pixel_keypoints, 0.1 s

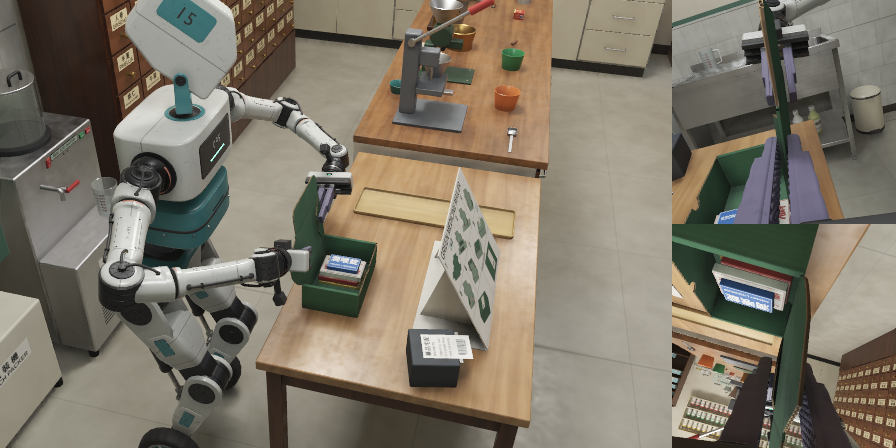R -87 69 1748, 26 -10 96, -97 -4 26, 25. L -48 -19 1881, -21 69 -69, -97 -4 26, 8. Base. Camera 2033, 2 -82 -58

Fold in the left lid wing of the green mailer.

R442570473467559475450557475 L491445500478488499485488500 B500500500
